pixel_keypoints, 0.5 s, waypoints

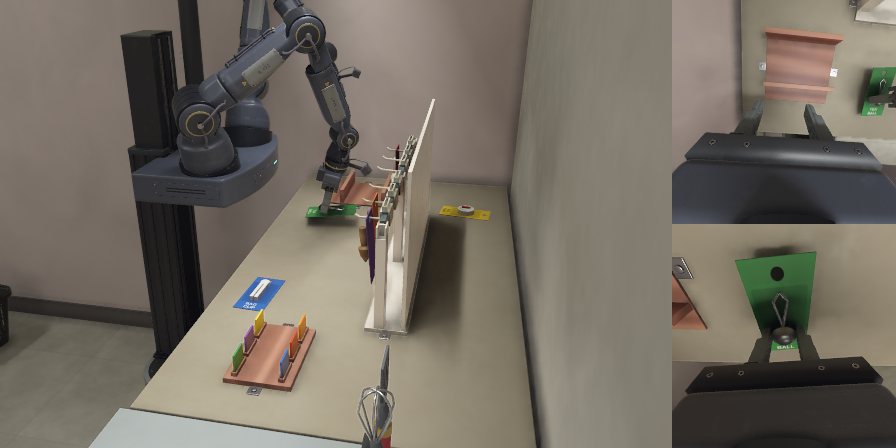R -31 -52 1792, -24 86 45, -12 43 -89, 34. L 18 -323 1985, 25 91 33, -21 39 -90, 59. Base. Camera 717, 0 -92 -40

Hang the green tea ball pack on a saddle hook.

R489407455505456457503468462 L495295500502354500507345500
